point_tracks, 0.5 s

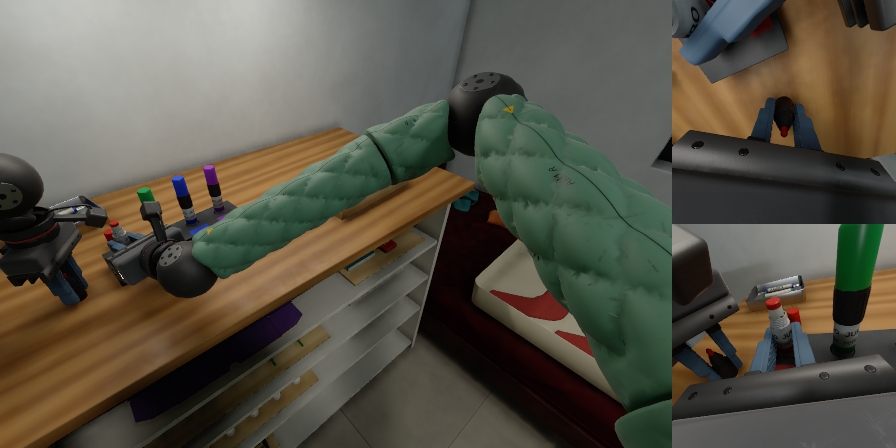R -402 34 591, -84 -17 51, 52 -50 69, 20. L -456 116 545, 0 81 59, 20 58 -79, 24. Base. Camera 437, 1 -80 -59
0: (157.0, 255.4, 0.530)
1: (111.2, 247.2, 0.577)
2: (132.5, 235.6, 0.605)
10: (34.6, 235.6, 0.474)
11: (67.4, 299.3, 0.528)
12: (78.8, 280.5, 0.562)
base: (0.000, 0.000, 0.000)

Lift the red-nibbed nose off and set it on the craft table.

0: (157.0, 255.5, 0.529)
1: (116.6, 244.2, 0.584)
2: (127.4, 238.3, 0.598)
10: (34.9, 236.0, 0.475)
11: (65.9, 302.4, 0.523)
12: (80.5, 278.5, 0.567)
base: (0.000, 0.000, -0.001)
